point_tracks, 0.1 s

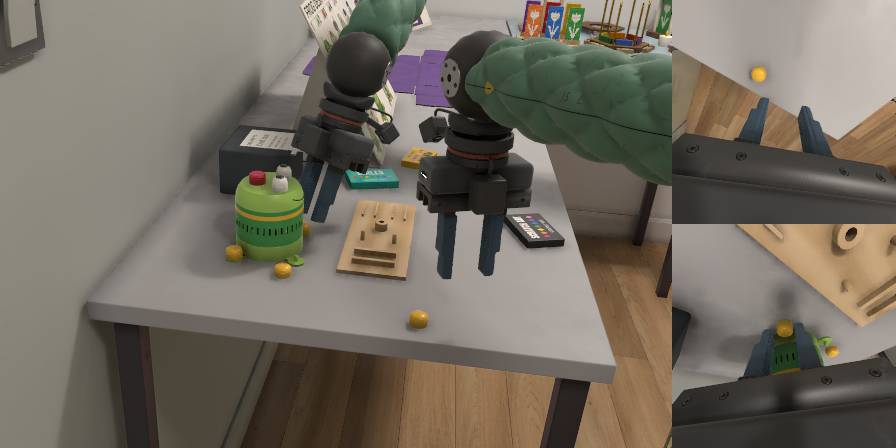R -35 -21 1016, -31 93 19, 67 36 -65, 26. L 143 45 798, -2 92 39, 98 -6 21, 38. Camera 474, 4 -89 -45
0: (337.1, 126.5, 0.993)
1: (299.8, 202.5, 1.031)
2: (321.0, 213.9, 1.001)
10: (475.7, 159.7, 0.752)
11: (489.1, 261.5, 0.804)
12: (440.1, 265.3, 0.792)

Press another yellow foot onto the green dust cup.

0: (355.1, 105.1, 1.002)
1: (312.5, 177.2, 1.060)
2: (352.5, 197.0, 1.003)
10: (441.3, 166.8, 0.776)
11: (461.9, 270.6, 0.814)
12: (413.1, 274.6, 0.802)
